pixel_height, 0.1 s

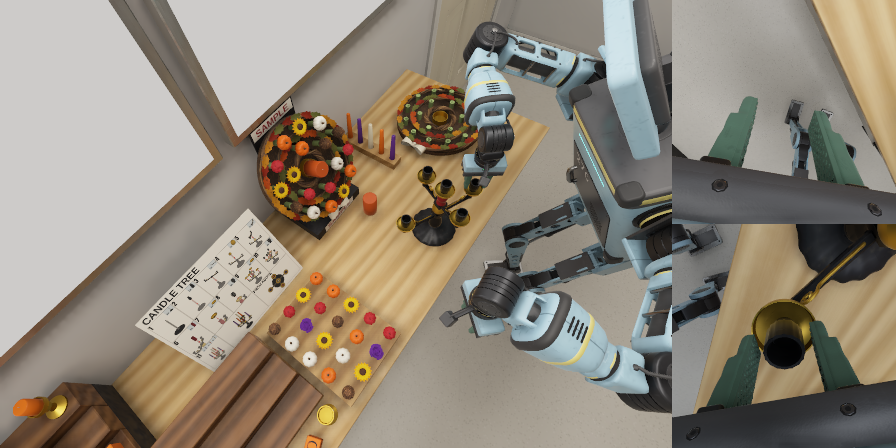R 336 937 607, 1 100 0, -100 1 5, 43. L 226 844 179, 0 100 0, -13 0 99, 44. Base. Camera 1113, -9 88 46, 99 11 0

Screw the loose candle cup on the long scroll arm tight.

R474183176499447500500 L470316270500500500500 B500500500
